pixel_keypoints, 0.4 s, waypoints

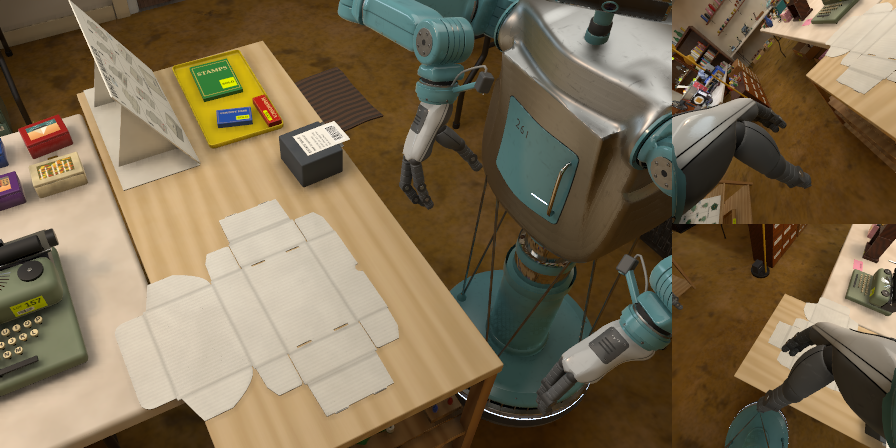R 183 -68 1062, 54 67 51, -80 60 7, 83, tips 15 0 126, 21 96 126, 4 100 125. L 339 233 949, 2 65 76, 89 -35 28, 83, tips 15 0 126, 21 -96 126, 4 -99 125. Base. Camera 1899, -1 -65 -76

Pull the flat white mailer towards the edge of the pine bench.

R549374544630396487589476511t500495499i500502499m500499500 L729679525738718524678764521t500505499i500496499m500500500 B500500500
